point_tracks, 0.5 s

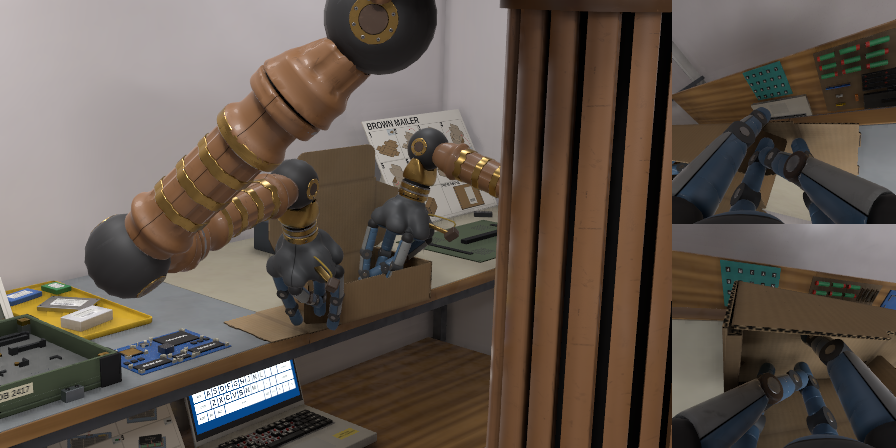R 95 117 2062, -31 94 17, -93 -26 -24, 0, tips 0 26 162, 39 5 190, -1 34 190, -35 3 191. L -41 164 1831, 10 81 58, -30 58 -76, 0, tips 0 -28 160, 32 -5 190, -1 -35 190, -32 -4 190. Base. Camera 1412, 1 -97 -23
0: (401.1, 225.1, 2.042)
1: (386.7, 282.4, 2.064)
2: (377.5, 279.8, 2.059)
3: (0.000, 0.026, 0.162)
4: (0.039, 0.005, 0.190)
5: (-0.001, 0.034, 0.190)
6: (-0.035, 0.003, 0.191)
10: (304.2, 261.7, 1.762)
11: (310.1, 318.5, 1.823)
12: (313.7, 311.3, 1.839)
13: (0.000, -0.028, 0.160)
14: (0.032, -0.005, 0.190)
15: (-0.001, -0.035, 0.190)
16: (-0.032, -0.004, 0.190)
base: (0.000, 0.000, 0.000)

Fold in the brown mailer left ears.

0: (399.4, 233.2, 2.042)
1: (385.6, 290.4, 2.065)
2: (376.4, 288.1, 2.060)
3: (0.000, 0.027, 0.161)
4: (0.040, -0.003, 0.192)
5: (-0.001, 0.032, 0.189)
6: (-0.038, 0.001, 0.191)
10: (301.2, 259.3, 1.768)
11: (308.3, 316.3, 1.829)
12: (312.2, 309.1, 1.844)
13: (0.000, -0.027, 0.160)
15: (-0.001, -0.031, 0.189)
